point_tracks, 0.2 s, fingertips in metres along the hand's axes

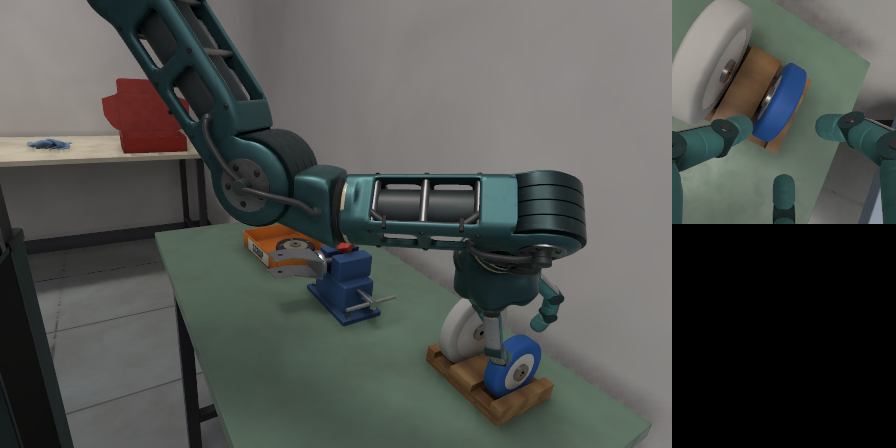R 231 142 519, 38 75 54, 48 34 -81, 55, tips 0 -36 152, 31 18 153, -31 18 152. Base. Camera 446, 6 -93 -36
0: (493.5, 267.3, 0.454)
1: (485.5, 313.8, 0.550)
2: (533.0, 345.5, 0.489)
3 thumb: (0.000, -0.036, 0.152)
4 index: (0.031, 0.018, 0.153)
5 middle: (-0.031, 0.018, 0.152)
base: (0.000, 0.000, 0.000)

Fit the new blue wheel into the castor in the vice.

0: (498.0, 288.6, 0.475)
1: (492.1, 331.6, 0.567)
2: (533.4, 360.9, 0.512)
3 thumb: (0.000, -0.035, 0.152)
4 index: (0.029, 0.017, 0.153)
5 middle: (-0.030, 0.017, 0.152)
